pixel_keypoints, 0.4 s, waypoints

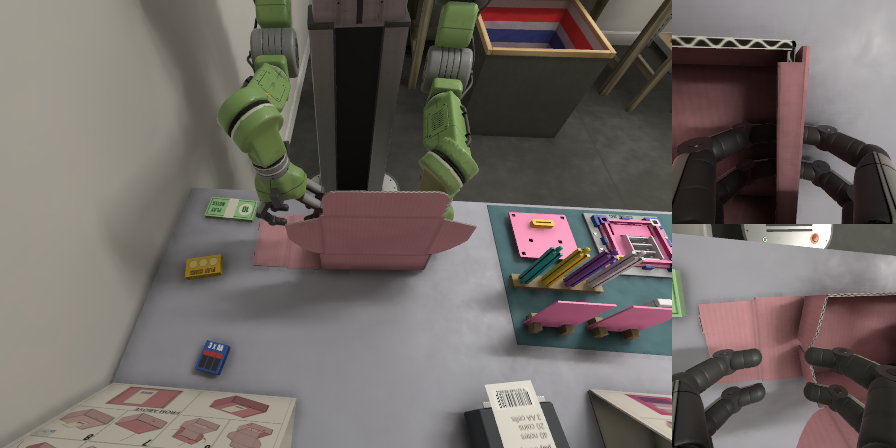R -81 -16 690, 18 54 82, 98 -8 -16, 36, tips 18 -26 130, 18 26 130, -18 26 130, -18 -26 131. L 190 41 755, 1 55 84, 100 1 -2, 9, tips 18 13 131, 18 -12 131, -18 -12 131, -18 12 131. Base. Camera 661, -1 -55 -84

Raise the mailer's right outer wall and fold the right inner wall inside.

R407455553417506546444502544t500500501i500500500m500501500r500500500 L590484507585527506575527506t500491494i500516490m500516490r500483490 B500500500
